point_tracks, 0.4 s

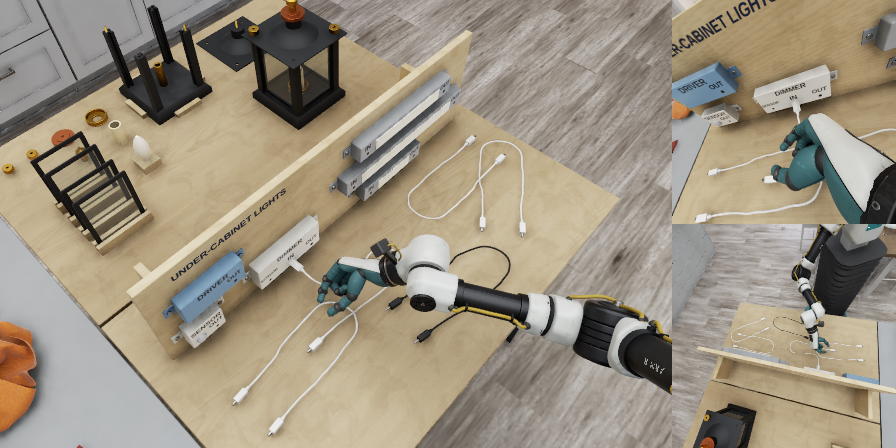R -16 153 1080, -61 78 17, -49 -53 69, 13, tips 15 27 125, 15 66 125, 7 43 74, -10 40 66, -22 39 60. Base. Camera 1058, 0 -57 -82
0: (364.7, 254.6, 1.059)
1: (330.8, 307.4, 1.068)
2: (322.6, 296.7, 1.091)
3: (0.015, 0.027, 0.125)
4: (0.015, 0.066, 0.125)
5: (0.007, 0.043, 0.074)
6: (-0.010, 0.040, 0.066)
7: (-0.022, 0.039, 0.060)
base: (0.000, 0.000, 0.000)

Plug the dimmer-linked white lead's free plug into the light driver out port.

0: (358.1, 270.6, 1.053)
1: (331.1, 325.2, 1.075)
2: (319.4, 314.3, 1.089)
7: (-0.021, 0.039, 0.060)
